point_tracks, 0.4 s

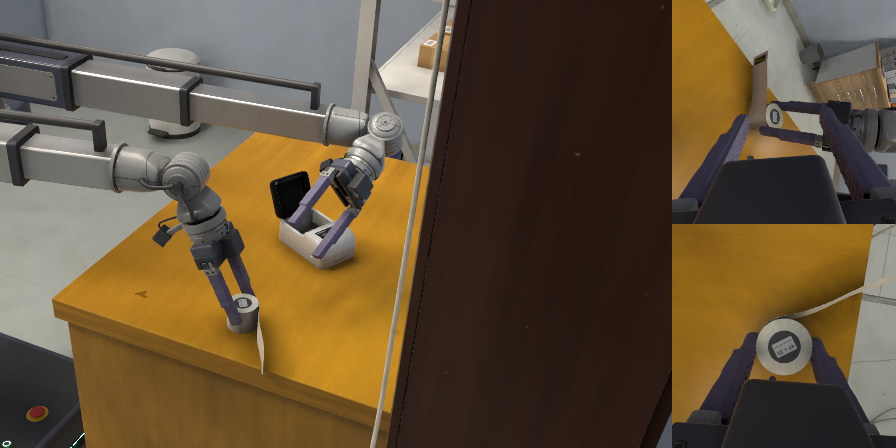R -153 135 1209, 31 87 40, -29 48 -83, 50. L -45 19 1206, -55 74 -39, -46 -66 -60, 70. Camera 795, 7 -85 -52
0: (213.8, 242.8, 1.162)
1: (249.3, 293.7, 1.238)
2: (232.4, 318.3, 1.181)
10: (347.7, 182.0, 1.253)
11: (294.0, 216.6, 1.179)
12: (320.5, 252.4, 1.233)

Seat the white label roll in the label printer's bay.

0: (213.9, 231.7, 1.151)
1: (248.6, 285.5, 1.223)
2: (234.2, 306.1, 1.174)
10: (348.6, 172.0, 1.243)
11: (294.4, 206.4, 1.169)
12: (321.2, 242.9, 1.223)
